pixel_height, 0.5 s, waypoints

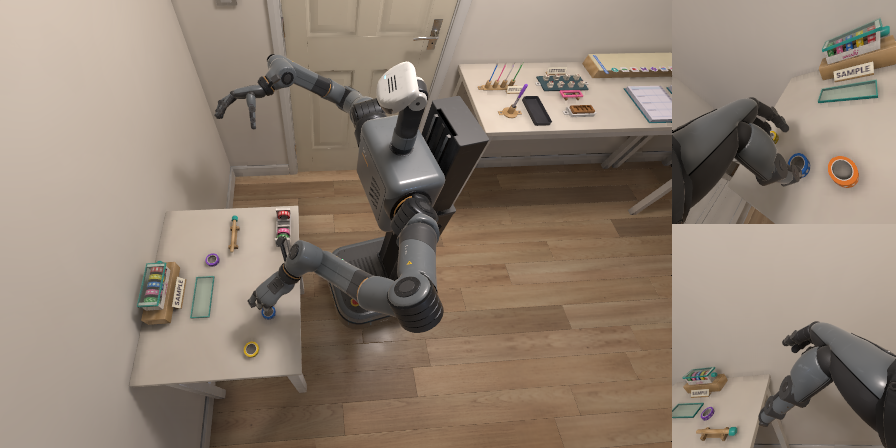R -308 818 880, -28 61 -74, -96 -21 20, 96, tips 17 -13 122, 29 106 124, 6 107 125, -18 107 121. L -183 1013 333, -20 98 -1, 69 15 70, 37, tips 17 -10 123, 27 -83 125, 6 -44 74, -13 -40 67. Base. Camera 1105, 3 86 51, 100 -3 0

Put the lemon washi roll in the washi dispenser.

R235119287500500500500 L256348073549475528499t500501500i500500500m500501500r500500500 B500500500
